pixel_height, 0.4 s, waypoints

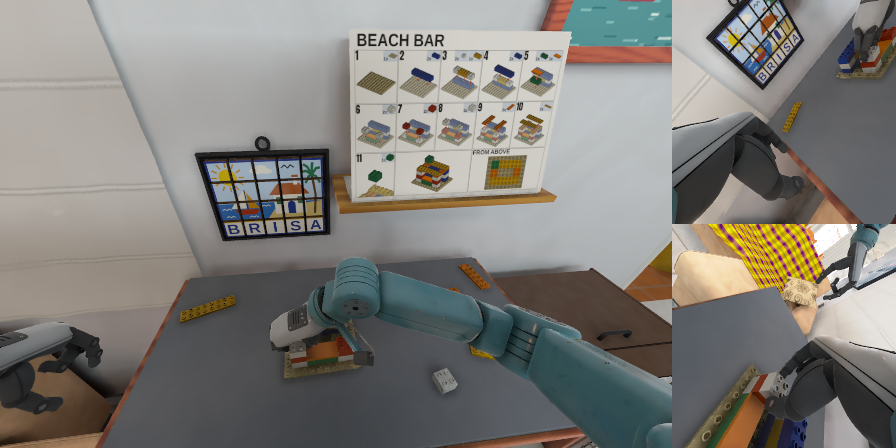R -79 471 270, -4 96 26, -99 0 -13, 18, tips 15 23 124, 17 66 125, 7 45 62. L -388 394 173, 0 100 0, -15 0 -99, 26, tips 15 -18 124, 15 -75 125, 7 -44 74. Base. Head -16 34. Camera 547, 0 56 83, 100 0 0

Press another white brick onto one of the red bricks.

R297341089500500500509t500492500i501512500m500499504 L073379153500500500501t500501500i500500500m500500500 B500500500 E500500
